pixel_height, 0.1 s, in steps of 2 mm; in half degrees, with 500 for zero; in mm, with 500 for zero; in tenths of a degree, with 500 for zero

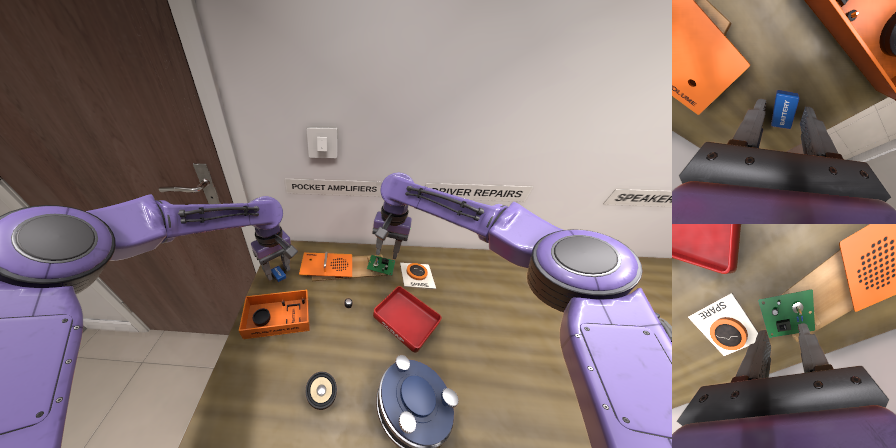R 154 478 490, 0 100 0, -94 0 34, 39. L -176 523 456, 0 100 0, -79 0 -61, 48. Base. Camera 1346, 0 61 79, 100 0 0

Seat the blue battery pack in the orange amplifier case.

R386250434 L277270410 B500500500
